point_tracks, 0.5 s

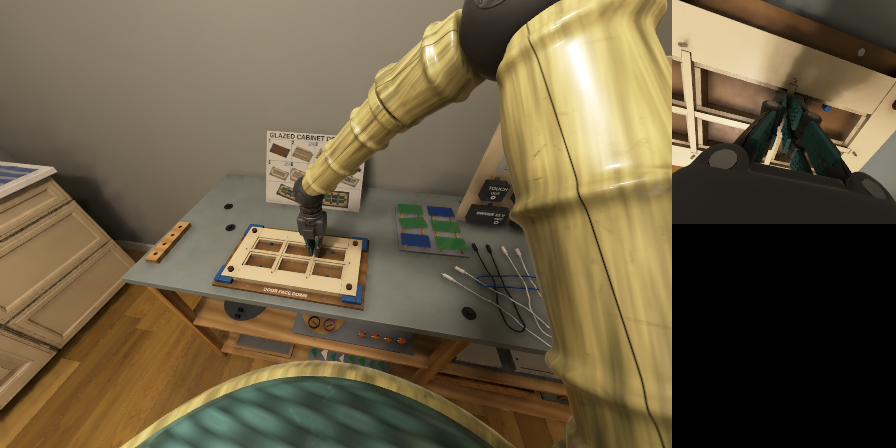R -70 81 755, 0 74 68, 99 11 -13, 8. Base. Camera 619, 0 -73 -68
0: (311.4, 220.7, 0.674)
1: (310.0, 246.6, 0.757)
2: (318.1, 247.7, 0.753)
base: (0.000, 0.000, 0.000)

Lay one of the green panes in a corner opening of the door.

0: (311.6, 218.4, 0.668)
1: (307.9, 244.5, 0.752)
2: (320.8, 246.2, 0.746)
